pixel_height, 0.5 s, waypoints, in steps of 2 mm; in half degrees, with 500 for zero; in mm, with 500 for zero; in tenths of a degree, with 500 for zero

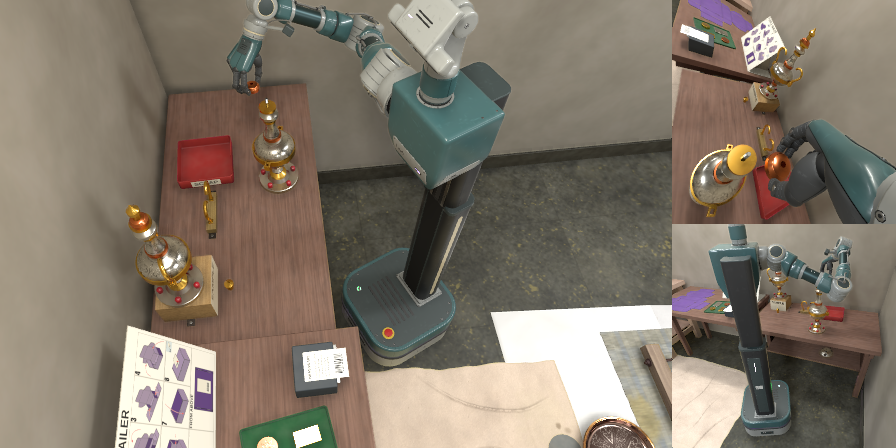R -243 1031 1091, -1 100 -1, -56 -1 -83, 37, tips 15 18 124, 24 70 125, 6 71 125, -10 42 56, -22 42 51. Base. Camera 2165, 0 86 52, 100 0 0

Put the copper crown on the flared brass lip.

R264093563501500501486t501515497i499492498m500494498r500500500l500500500 B500500500
